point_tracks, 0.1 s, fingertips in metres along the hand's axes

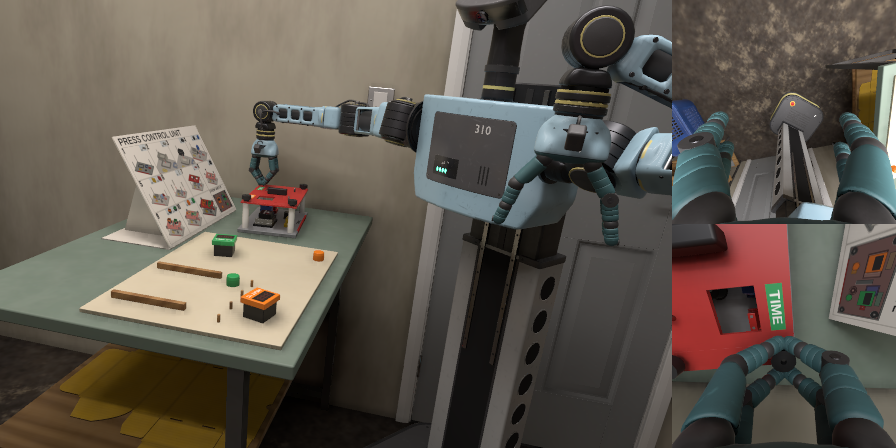R -237 -144 1576, -9 96 28, -98 -12 13, 0, tips 19 -5 131, 19 6 131, -19 6 132, -19 -5 131. L 283 -4 622, -9 95 28, -90 -20 39, 112, tips 19 66 131, 19 -66 131, -19 -66 131, -19 66 131. Base. Camera 1237, 9 -96 -28
0: (264.3, 142.5, 1.543)
1: (265.7, 179.5, 1.575)
2: (259.8, 178.9, 1.578)
3 thumb: (0.019, -0.005, 0.131)
4 index: (0.019, 0.006, 0.131)
5 middle: (-0.019, 0.006, 0.132)
6 ring: (-0.019, -0.005, 0.131)
10: (574.8, 126.2, 0.588)
11: (500.8, 210.4, 0.648)
12: (610.4, 230.5, 0.597)
13 thumb: (0.019, 0.066, 0.131)
14 index: (0.019, -0.066, 0.131)
15 middle: (-0.019, -0.066, 0.131)
16 ring: (-0.019, 0.066, 0.131)
base: (0.000, 0.000, 0.000)

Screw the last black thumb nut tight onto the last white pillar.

0: (264.4, 142.2, 1.543)
1: (265.8, 179.2, 1.576)
2: (259.6, 178.6, 1.577)
3 thumb: (0.019, 0.000, 0.128)
4 index: (0.019, -0.002, 0.127)
5 middle: (-0.019, -0.003, 0.126)
6 ring: (-0.019, 0.002, 0.126)
10: (575.4, 126.4, 0.588)
11: (501.1, 210.4, 0.648)
12: (610.8, 230.7, 0.597)
